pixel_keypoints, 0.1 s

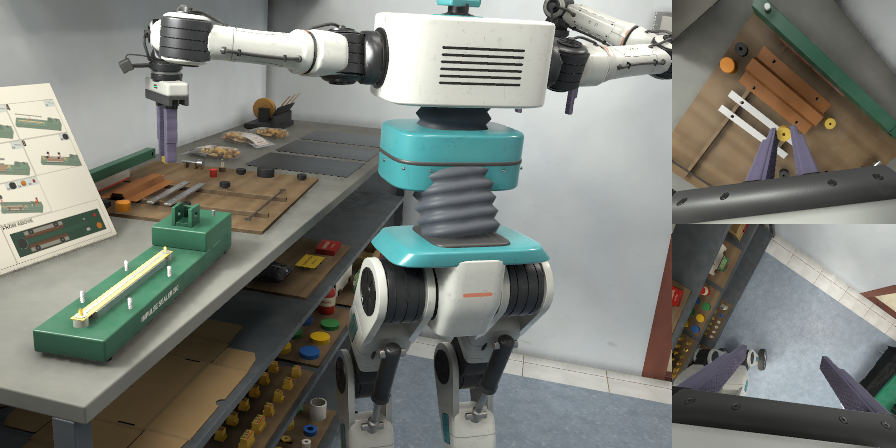R 550 -305 1814, -5 95 30, 99 1 13, 128. L -373 -152 1521, -6 95 30, -58 -28 76, 22. Base. Camera 428, 5 -95 -30

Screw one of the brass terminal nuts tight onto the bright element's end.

R712258500 L330315499329396494333398505 B500500528
